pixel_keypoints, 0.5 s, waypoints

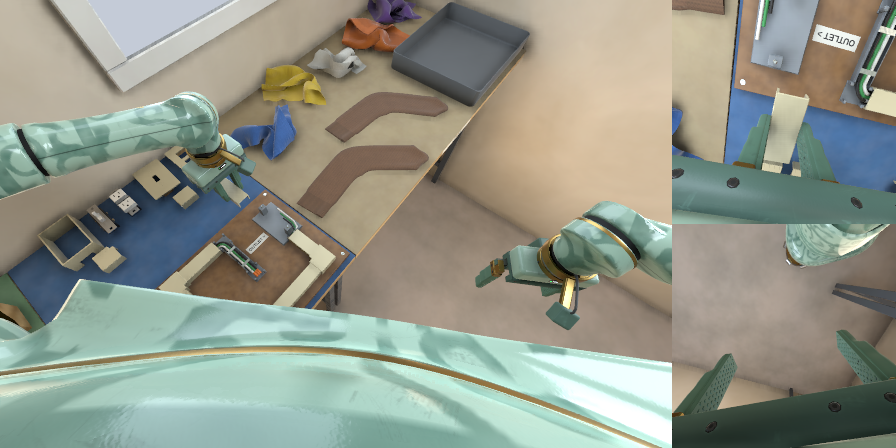R 330 113 538, 0 46 89, -99 -12 6, 110. L -237 -77 658, -1 44 90, -62 70 -35, 30. Base. Camera 645, 0 -45 -89

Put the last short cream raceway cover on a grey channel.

R720557500 L390472465402522472415503467 B500500500
